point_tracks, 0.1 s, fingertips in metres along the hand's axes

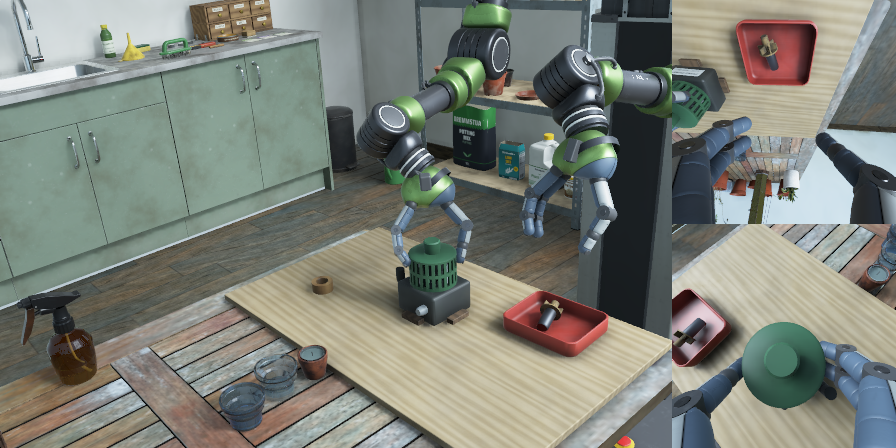R 161 55 1113, 4 99 -15, -99 6 9, 71, tips 0 -45 144, 12 43 146, -12 43 145. L 322 15 957, -28 95 10, 59 26 -77, 70, tips 0 44 146, 12 -43 147, -12 -43 147. Camera 1381, -10 -91 -40
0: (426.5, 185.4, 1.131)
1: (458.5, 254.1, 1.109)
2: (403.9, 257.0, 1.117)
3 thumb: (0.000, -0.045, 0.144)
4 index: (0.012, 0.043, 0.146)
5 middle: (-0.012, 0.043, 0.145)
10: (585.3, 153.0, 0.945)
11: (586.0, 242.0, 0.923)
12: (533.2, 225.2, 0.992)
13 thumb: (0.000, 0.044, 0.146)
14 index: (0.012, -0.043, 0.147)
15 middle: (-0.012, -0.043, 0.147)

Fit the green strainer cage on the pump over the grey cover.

0: (427.3, 192.7, 1.136)
1: (454.8, 261.5, 1.117)
2: (409.3, 263.9, 1.124)
3 thumb: (0.000, -0.006, 0.135)
4 index: (0.012, 0.014, 0.141)
5 middle: (-0.012, 0.012, 0.140)
10: (584.2, 154.0, 0.944)
11: (585.1, 243.2, 0.922)
12: (532.0, 226.3, 0.991)
